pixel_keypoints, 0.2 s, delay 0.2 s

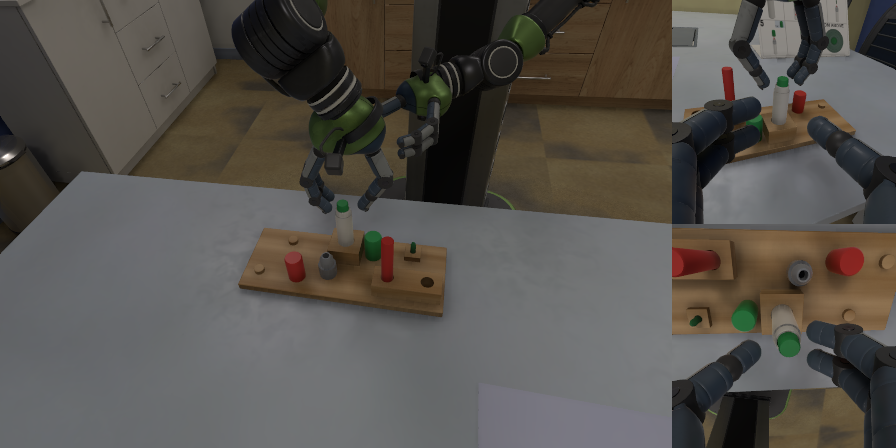R 13 -34 593, 0 71 71, -99 -8 8, 33, tips 0 -26 146, 12 25 146, -12 24 146. L 82 -128 658, -54 72 -43, -82 -36 44, 34, tips 0 26 145, 12 -25 146, -12 -25 146. Base. Camera 520, -8 -70 -71

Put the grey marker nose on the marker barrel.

R505341514521445532492474475t500500500i500501500m500500500 L588304500539367499567380502t500500500i500500500m500500500 B500500500
